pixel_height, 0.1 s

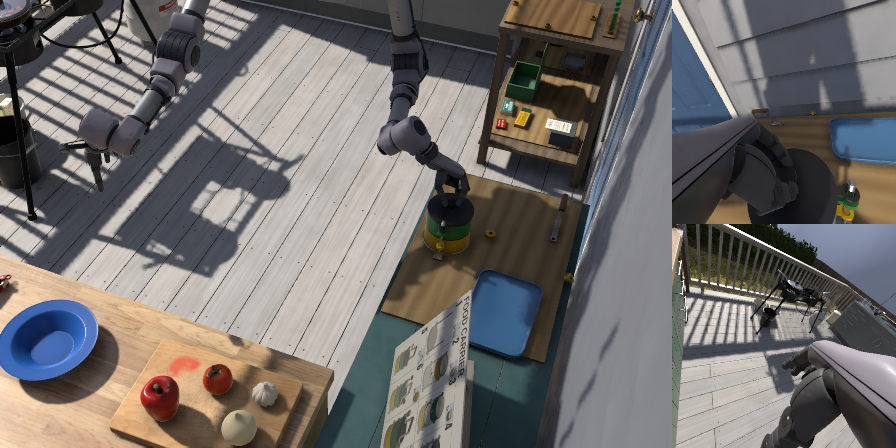R -599 1240 1405, -6 99 -12, -35 9 93, 96, tips 15 -12 123, 26 105 124, 5 106 125, -16 106 122, -40 102 103. L 316 1347 1423, 7 92 -37, -99 3 -13, 17, tips 15 -31 124, 22 -63 125, 5 -63 125, -12 -43 56, -28 -41 50. Base. Camera 1500, 0 71 70, 100 -1 0

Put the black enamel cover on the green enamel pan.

R097173260 L450200152500500500503t500502500i500498500m500498500r500500500l500500500
